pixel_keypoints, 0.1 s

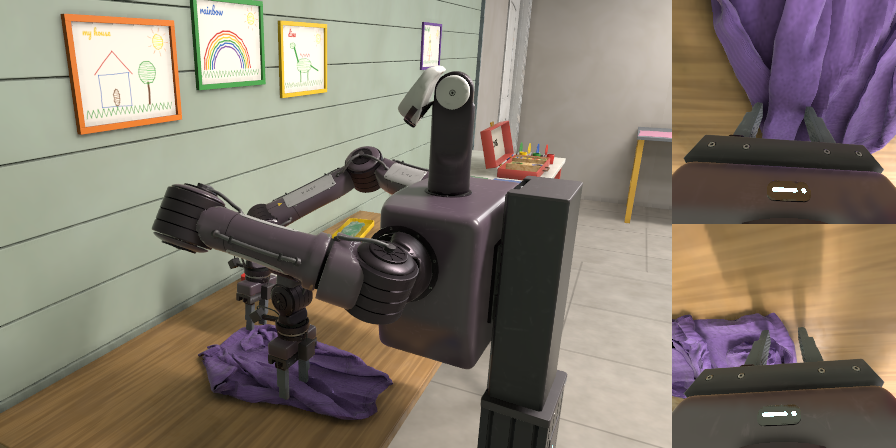R -208 259 1426, -6 97 22, 52 -16 84, 40. L -89 341 1159, 0 95 31, 52 -27 81, 60. Base. Camera 1486, 0 -95 -31

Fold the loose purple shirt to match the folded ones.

R421584501413654501427643501 L456664501468726501446754501 B500500500
